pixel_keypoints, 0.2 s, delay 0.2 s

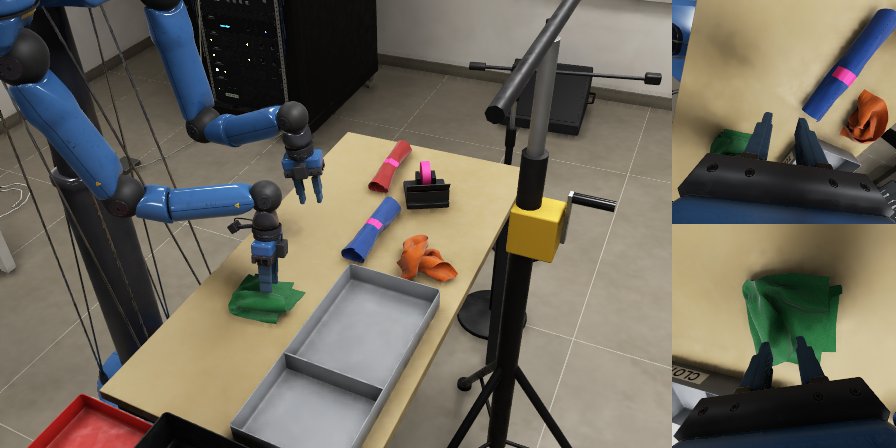R -161 141 1661, 0 91 41, 22 -40 89, 34. L -64 -69 1756, 18 82 54, 97 -7 -21, 33. Base. Camera 1165, -6 -80 -60

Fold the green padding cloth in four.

R432520501430595501437579501 L465397500 B500500500
